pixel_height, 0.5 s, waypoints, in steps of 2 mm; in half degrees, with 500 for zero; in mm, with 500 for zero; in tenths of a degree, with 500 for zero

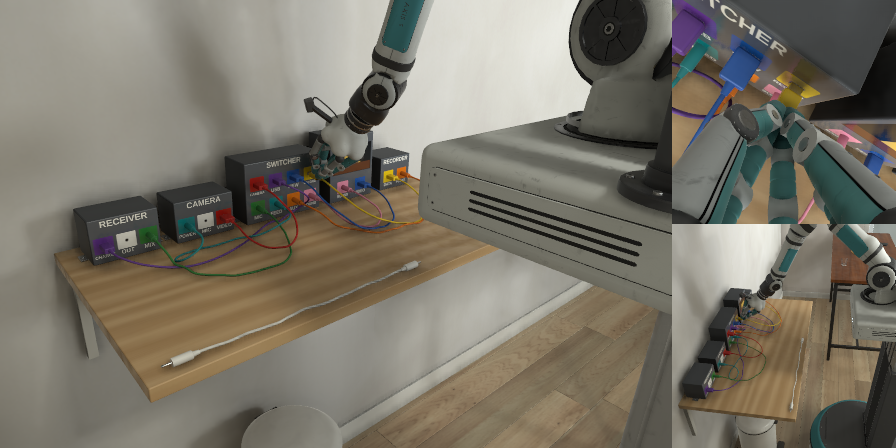R -27 310 1079, -47 76 45, 86 28 43, 6, tips 0 -11 149, 4 0 149, 5 11 152, -7 8 152, -10 -3 152. Base. Camera 1336, 0 38 93, 100 -1 0

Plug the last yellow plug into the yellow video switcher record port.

R320166515501500501494t500507496i497503496m489488491r507489494l509506494 B500500500
